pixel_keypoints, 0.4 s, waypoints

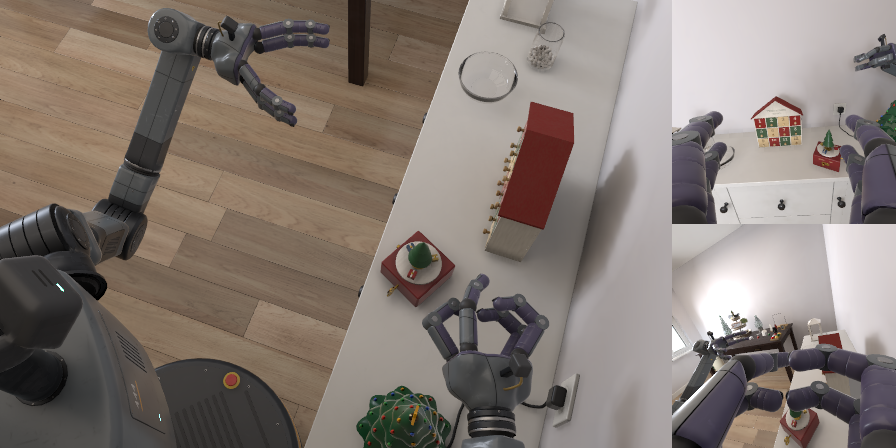R 206 87 909, 4 -87 49, 97 16 20, 0, tips 2 2 175, 22 14 133, -22 12 133, -22 -12 133. L -57 -278 1188, 94 32 -10, -34 90 -29, 151, tips 22 88 176, 22 -88 176, -22 -88 176, -22 88 176. Camera 1289, -2 -43 -90

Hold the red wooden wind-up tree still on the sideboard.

R645709506634587509647590508t499498500i500500497m500502497r500498497 L412248501455334503486226501t500491503i500513504m500513504r500487504
